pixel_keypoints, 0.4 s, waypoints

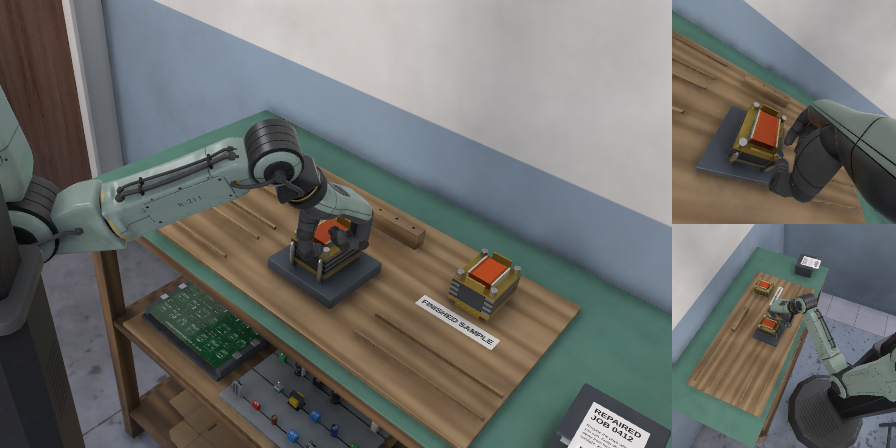R -9 46 1029, -8 80 59, 83 -27 49, 15, tips 22 32 128, 23 80 131, 8 52 89, -13 48 80. Base. Camera 744, 9 -80 -59

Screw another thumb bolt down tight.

R499454502486548503499539501t500505500i501494499m500500500r500500499 B500500500
